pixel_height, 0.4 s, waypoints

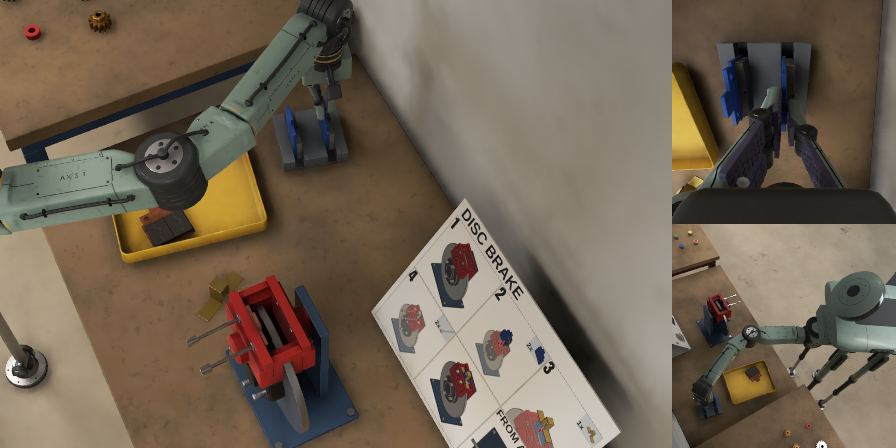R 8 1608 1191, 0 100 0, 98 0 21, 5. Base. Camera 1722, 2 86 51, 100 -2 0

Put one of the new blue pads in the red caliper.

R321074212502507497496 B500500500
